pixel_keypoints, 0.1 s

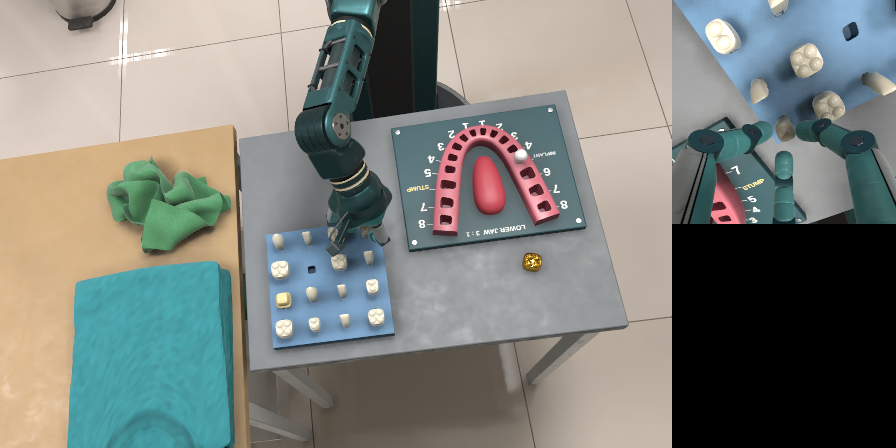R 50 1 1119, 12 36 93, -58 -73 36, 27, tips 0 -21 152, 19 11 153, -19 11 153. Base. Camera 1110, -12 -36 -92

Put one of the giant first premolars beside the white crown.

R522463514536516513522492511t500503500i496497500m504498500 B500500500
